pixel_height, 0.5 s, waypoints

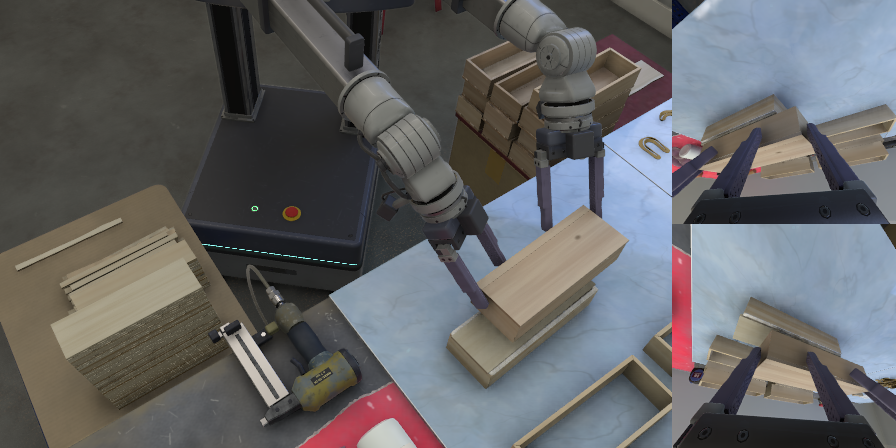R 211 757 482, 52 81 -27, 45 1 89, 66. L 349 758 588, 14 81 -56, 98 -2 22, 66. Camera 1113, 0 80 61, 100 0 0

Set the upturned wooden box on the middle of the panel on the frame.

R474299357501498499497 L551240357499500502497
